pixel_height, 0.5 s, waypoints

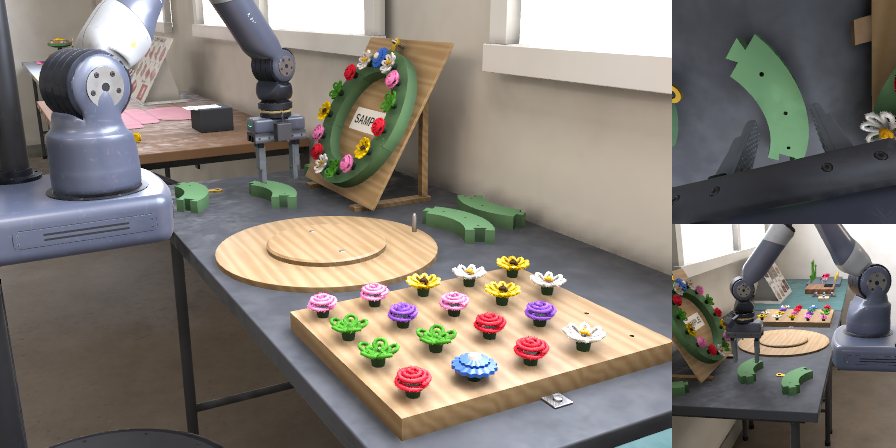R -128 343 1508, 0 100 -1, 89 0 45, 58. Base. Camera 396, -1 29 96, 100 2 0

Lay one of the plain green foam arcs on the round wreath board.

R279187025500500500497
